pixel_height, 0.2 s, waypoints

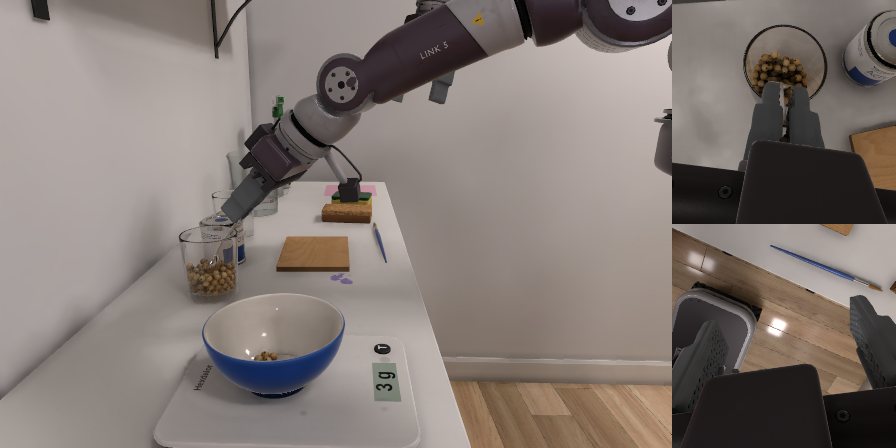R 133 8 788, -22 97 -13, -53 -1 85, 94. L -132 151 592, -67 70 24, 34 0 94, 8. Camera 285, 0 28 96, 100 0 0

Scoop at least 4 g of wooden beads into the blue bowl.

R415093278 L238213125505499513492
